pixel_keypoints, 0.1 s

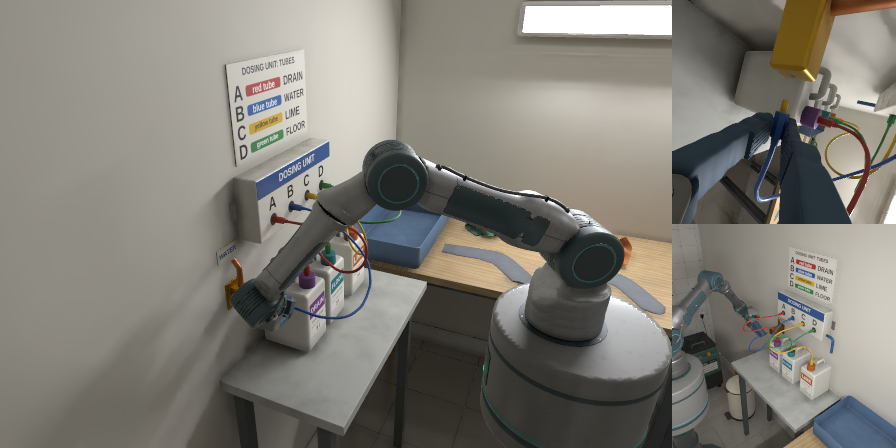R -120 197 1212, 17 15 97, 24 -96 11, 15. Base. Camera 1712, -1 -90 -43

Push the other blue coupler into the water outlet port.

R437616501450622502452610500 B500500500
